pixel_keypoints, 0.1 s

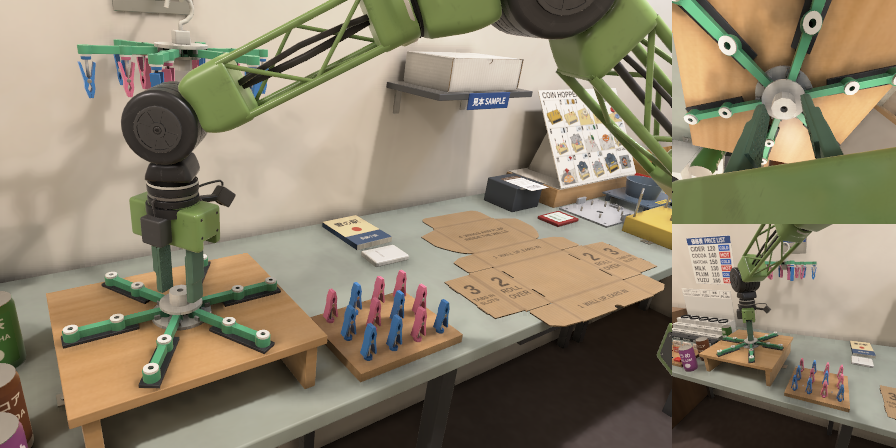R -219 98 687, -7 92 39, 90 22 -36, 42. Base. Camera 497, 7 -92 -40

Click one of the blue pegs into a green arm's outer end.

R344460492330573488367589493 B500500500
